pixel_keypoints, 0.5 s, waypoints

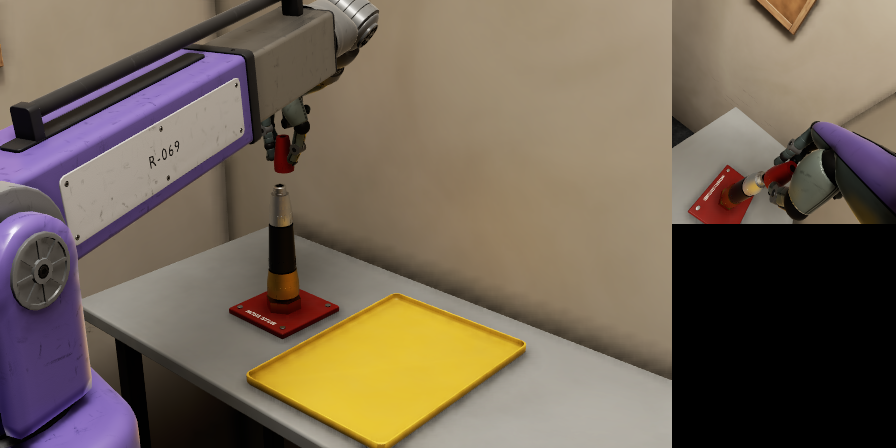R -75 -101 1344, 2 92 39, -72 -26 64, 19, tips 15 29 121, 24 63 123, 6 63 122, -8 29 64, -17 31 56. Base. Camera 1483, -1 -92 -39

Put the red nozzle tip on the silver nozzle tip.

R441280507450406511438400503t501511497i499494499m500494498r500500498l500500501 B500500500
